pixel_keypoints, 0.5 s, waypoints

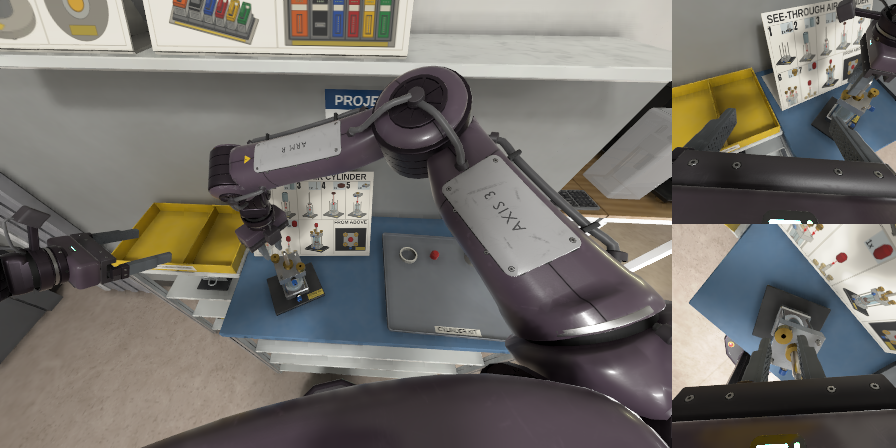R -170 70 597, 0 64 77, 65 -58 49, 30. L -403 46 477, 42 -16 89, 86 39 -33, 110. Base. Camera 704, 0 -65 -76

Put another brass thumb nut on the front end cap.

R439476414440533433457517430 L227558499 B500500500
